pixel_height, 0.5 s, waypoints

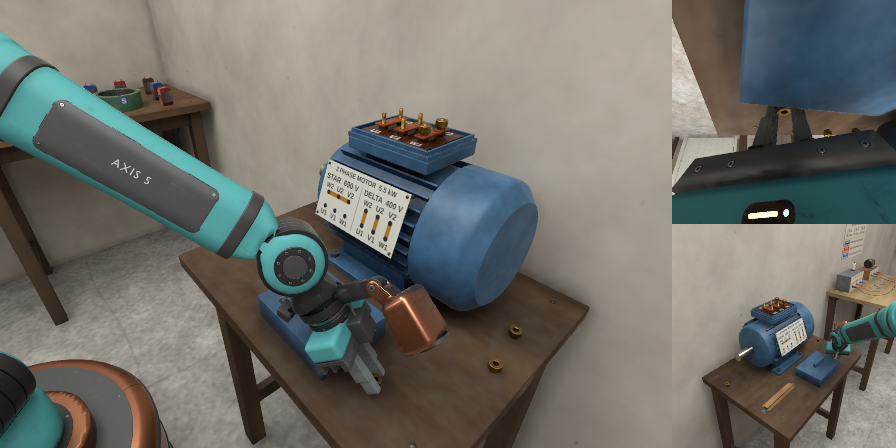R 48 470 352, 48 86 -15, 31 -1 95, 19. Base. Camera 489, -1 52 86, 100 1 0

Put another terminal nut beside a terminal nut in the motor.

R374351060499498500481 B500500500
